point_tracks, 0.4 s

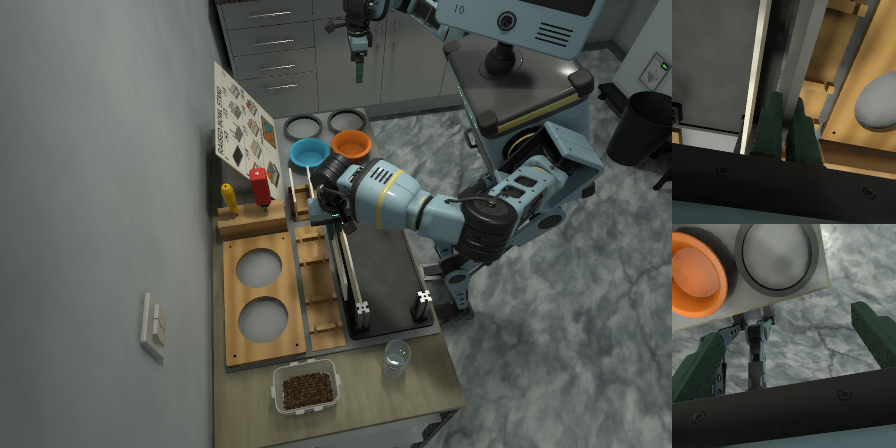R 66 -505 1359, 1 59 81, -11 -80 59, 110. L -4 24 1025, 1 59 81, -98 15 -9, 6. Base. Camera 1858, -2 -59 -81
0: (356.5, 31.5, 1.262)
1: (358.4, 79.1, 1.320)
2: (352.7, 55.7, 1.397)
10: (332.3, 201.8, 0.928)
11: (328.1, 233.6, 1.024)
12: (338.3, 232.0, 1.026)
base: (0.000, 0.000, 0.000)

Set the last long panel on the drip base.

0: (356.6, 31.4, 1.262)
1: (358.4, 79.0, 1.320)
2: (352.7, 55.6, 1.397)
10: (374.5, 189.9, 0.917)
11: (367.7, 223.2, 1.012)
12: (375.8, 221.8, 1.014)
